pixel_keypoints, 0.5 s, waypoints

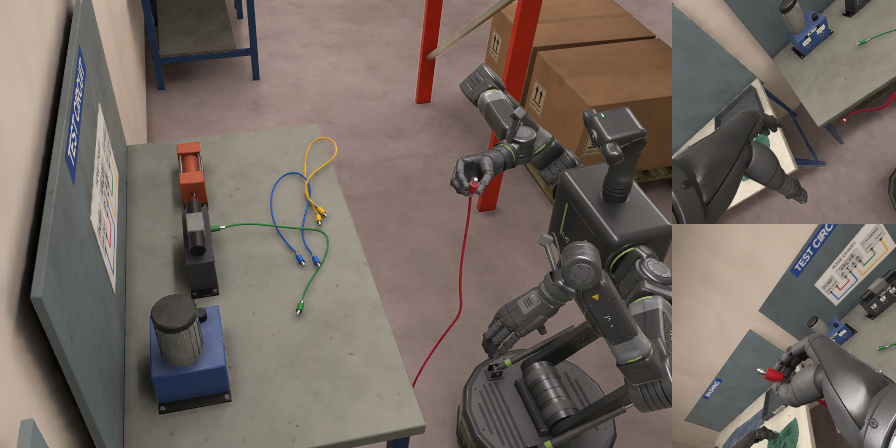R 290 -76 1431, -19 67 -72, -98 -10 16, 11, tips 15 32 124, 25 58 125, 6 56 125, -10 43 56, -22 42 51. L 361 228 1351, 11 72 69, 97 -22 8, 96, tips 15 12 123, 21 -106 124, 4 -106 125, -13 -107 122, -28 -104 102. Base. Camera 2264, 1 -74 -67

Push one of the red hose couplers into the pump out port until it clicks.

R647337454646379447636376446t505522492i497488495m499490495r500500500l500500500 L681610500 B500500500
